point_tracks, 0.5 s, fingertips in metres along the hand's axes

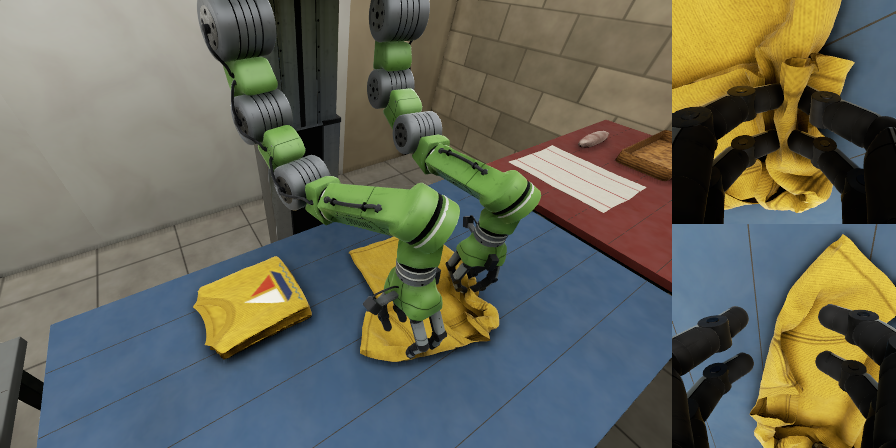R 129 198 550, 5 82 57, -50 -47 72, 46, tips 18 -31 147, 18 31 147, -18 31 147, -18 -31 146. L 304 138 710, -3 74 67, 100 -2 6, 1, tips 18 11 145, 18 -6 142, -18 -9 144, -18 9 144. Base. Camera 612, 2 -74 -67
0: (412.1, 285.6, 0.482)
1: (418.3, 345.7, 0.526)
2: (393.9, 319.0, 0.574)
3 thumb: (0.018, -0.031, 0.147)
4 index: (0.018, 0.031, 0.147)
5 middle: (-0.018, 0.031, 0.147)
6 ring: (-0.018, -0.031, 0.146)
10: (482.1, 246.4, 0.630)
11: (468.3, 281.5, 0.711)
12: (459.8, 281.7, 0.709)
13 thumb: (0.018, 0.011, 0.145)
14 index: (0.018, -0.006, 0.142)
15 middle: (-0.018, -0.009, 0.144)
16 ring: (-0.018, 0.009, 0.144)
base: (0.000, 0.000, 0.000)

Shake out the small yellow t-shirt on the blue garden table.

0: (412.1, 285.6, 0.482)
1: (418.2, 345.6, 0.527)
2: (394.0, 319.1, 0.574)
3 thumb: (0.018, -0.032, 0.147)
10: (481.7, 246.3, 0.631)
11: (476.6, 281.1, 0.713)
12: (450.9, 282.0, 0.709)
13 thumb: (0.018, 0.028, 0.147)
14 index: (0.018, -0.030, 0.146)
15 middle: (-0.018, -0.029, 0.146)
16 ring: (-0.018, 0.029, 0.147)
